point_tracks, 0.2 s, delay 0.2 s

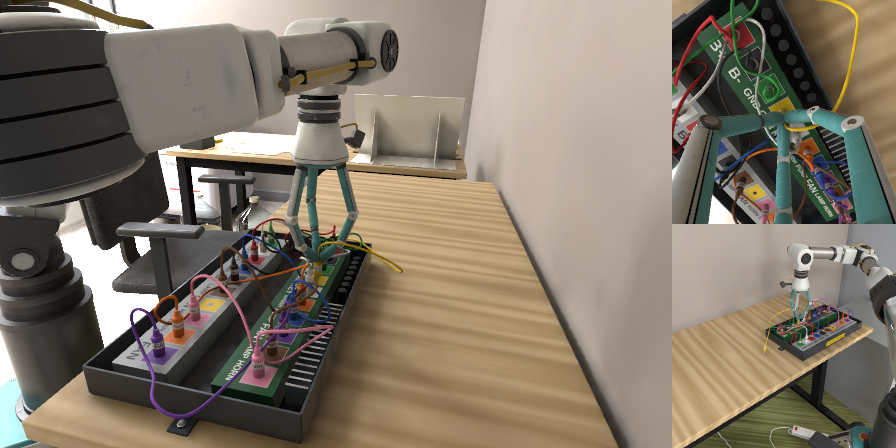R -27 46 622, -2 93 36, 27 35 -90, 1, tips 0 -6 198, 6 3 198, -7 3 198. Base. Camera 346, 2 -93 -36
0: (318.0, 178.0, 0.579)
1: (316.3, 249.9, 0.632)
2: (319.4, 255.5, 0.613)
3: (0.000, -0.006, 0.198)
4: (0.006, 0.003, 0.198)
5: (-0.007, 0.003, 0.198)
base: (0.000, 0.000, 0.000)

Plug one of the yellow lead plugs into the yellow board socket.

0: (316.9, 183.9, 0.582)
1: (314.8, 255.1, 0.634)
2: (317.8, 260.6, 0.616)
3: (0.000, 0.002, 0.195)
4: (-0.005, -0.003, 0.193)
5: (0.005, -0.003, 0.193)
